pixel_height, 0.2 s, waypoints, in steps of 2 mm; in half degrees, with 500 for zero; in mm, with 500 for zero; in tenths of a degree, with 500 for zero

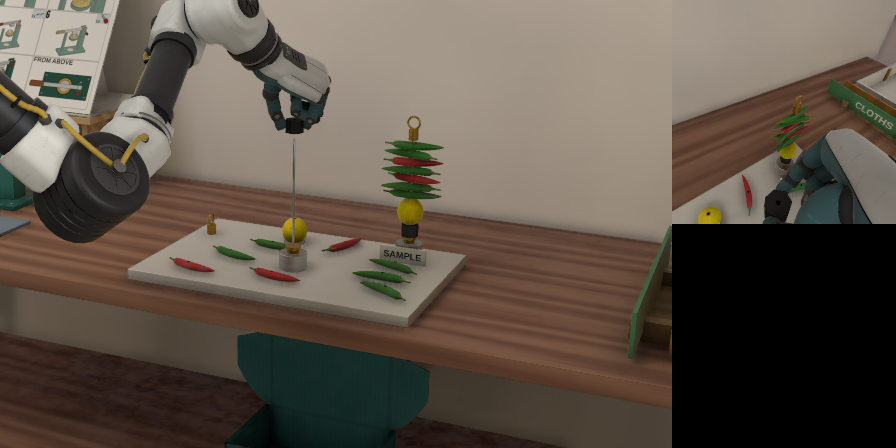R -50 329 1505, -9 88 46, 98 0 19, 10, tips 15 29 124, 15 64 125, 6 44 67, -10 41 60, -22 41 54. Base. Camera 1380, 1 30 95, 100 -2 0

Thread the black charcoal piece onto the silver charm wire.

R294127520500500500490t500506499i501495499m500500500r500500500l501500500 B500500500
